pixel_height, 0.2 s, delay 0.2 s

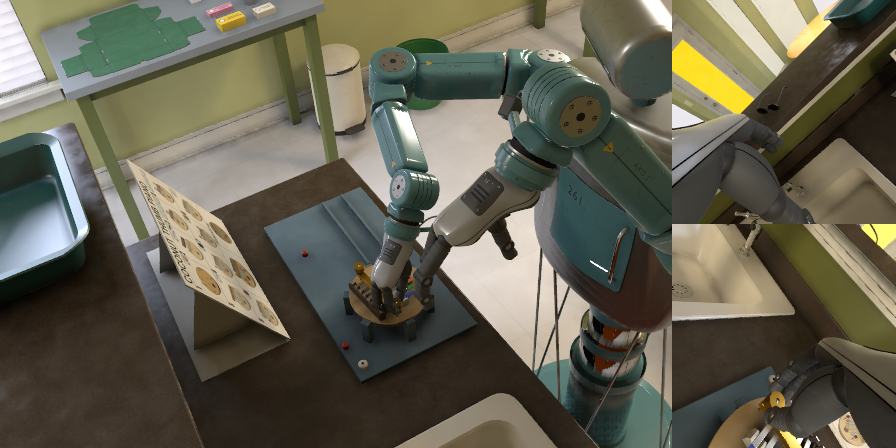R -20 1024 863, 0 100 0, -64 0 -77, 13, tips 14 30 124, 25 58 126, 7 57 125. L 73 612 552, 0 100 0, 89 0 45, 96, tips 15 12 123, 21 -106 124, 4 -106 125. Base. Camera 1137, -9 68 73, 99 13 0

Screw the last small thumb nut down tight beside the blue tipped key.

R394302113499601501487t505517495i497490496m499493497 L466271525 B500500500
